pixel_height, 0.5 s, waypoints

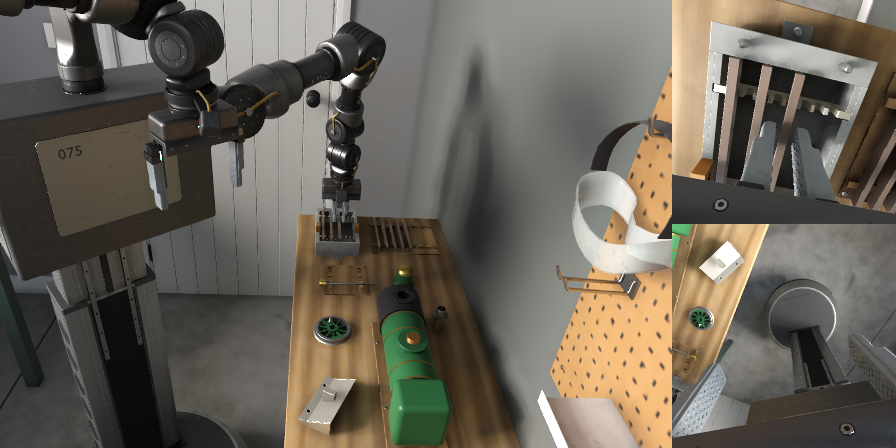R -178 381 682, 0 100 0, -76 0 -65, 110. L 57 822 1336, 0 100 0, 100 0 3, 16. Base. Camera 875, 3 53 84, 100 -6 0

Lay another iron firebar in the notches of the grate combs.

R199187494 L351210074500500500497 B500500500
